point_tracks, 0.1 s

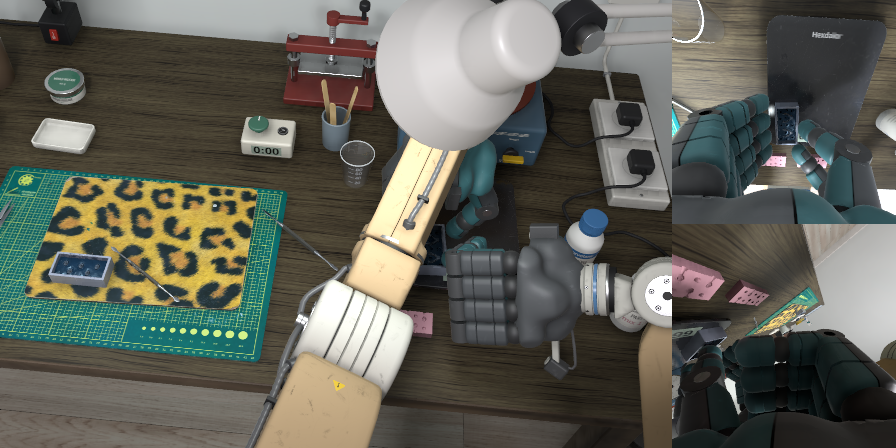R 124 76 873, -91 1 42, -40 26 -88, 51, tips 0 -106 175, 43 -29 118, 14 -29 118, -14 -29 118, -43 -29 118. L 138 -1 986, -4 61 79, 100 5 2, 40, tips 0 35 180, 43 -31 184, 14 -31 184, -14 -31 184, -43 -31 184. Camera 855, 4 -60 -80
0: (530.6, 286.2, 0.823)
1: (440.5, 274.4, 0.904)
2: (425.1, 293.0, 0.842)
3: (0.000, -0.106, 0.175)
4: (0.043, -0.029, 0.118)
5: (0.014, -0.029, 0.118)
6: (-0.014, -0.029, 0.118)
7: (-0.043, -0.029, 0.118)
10: (445.9, 165.9, 0.890)
11: (452.5, 223.3, 0.986)
12: (410.7, 221.3, 0.985)
13: (0.000, 0.035, 0.180)
14: (0.043, -0.031, 0.184)
15: (0.014, -0.031, 0.184)
16: (-0.014, -0.031, 0.184)
17: (-0.043, -0.031, 0.184)

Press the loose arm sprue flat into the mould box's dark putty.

0: (529.8, 287.8, 0.825)
1: (440.2, 275.9, 0.907)
2: (424.6, 294.7, 0.844)
3: (0.000, -0.106, 0.174)
4: (0.043, -0.029, 0.119)
5: (0.014, -0.029, 0.119)
6: (-0.014, -0.029, 0.119)
7: (-0.043, -0.029, 0.119)
10: (445.9, 166.1, 0.890)
11: (452.5, 223.5, 0.986)
12: (410.4, 221.5, 0.985)
13: (0.000, 0.034, 0.180)
